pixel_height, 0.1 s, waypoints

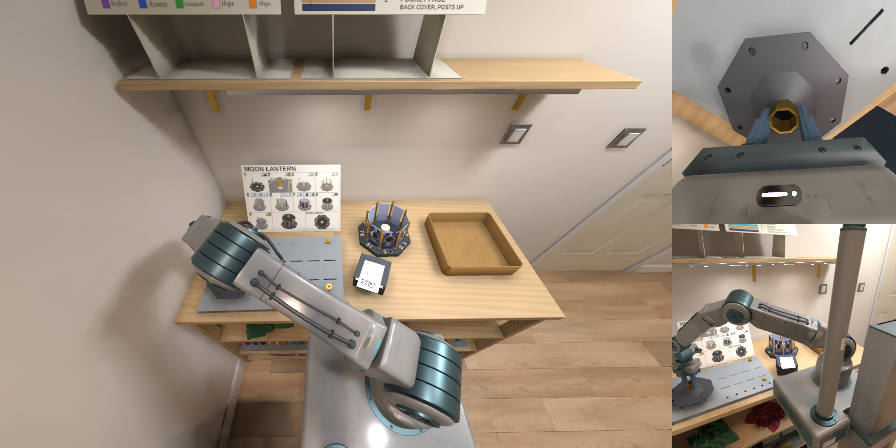R -382 731 419, 0 100 -1, 73 -1 -69, 37. Base. Head -1 49. Camera 811, 0 75 66, 100 0 0

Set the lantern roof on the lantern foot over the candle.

R233259128501499501490 B500500500 E500495
